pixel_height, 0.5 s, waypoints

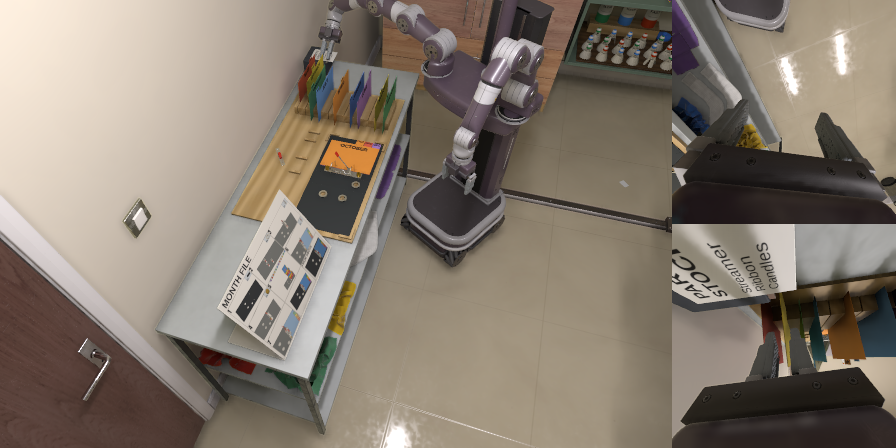R -136 1356 1913, -29 65 -71, 94 7 -32, 20. L 350 1368 1144, 0 100 0, 65 0 -76, 94. Base. Camera 1482, -5 81 58, 100 6 0

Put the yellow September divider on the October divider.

R322063103498500497500 L456181114 B500500500
